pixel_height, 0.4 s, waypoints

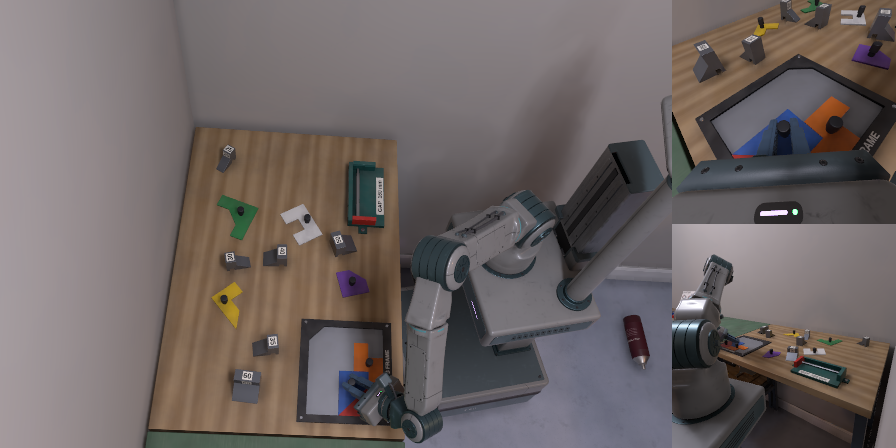R 158 1560 460, -61 59 53, 66 0 75, 16. Base. Camera 1581, 7 87 49, 100 -8 0

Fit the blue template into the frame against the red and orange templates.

R350382019500500499515 B500500500
